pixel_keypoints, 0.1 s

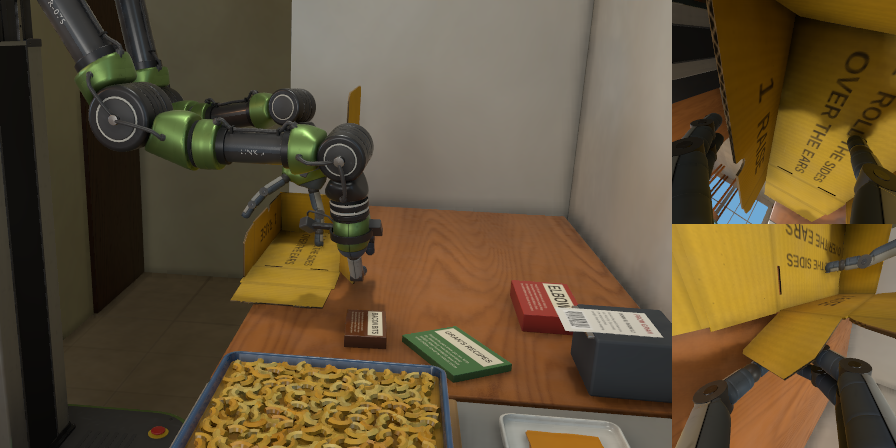R 45 59 1207, 16 45 88, 9 -89 44, 21, tips 0 -20 146, 12 19 147, -12 18 147. L -105 2 1398, -38 93 -3, 92 38 7, 126, tips 0 79 144, 12 -74 147, -12 -74 146. Base. Camera 419, 3 -96 -26

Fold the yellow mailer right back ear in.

R508497487513569483515542484t500501500i500500500m500500500 L471425502479529503412482502t500505497i500500500m500500500 B500500500
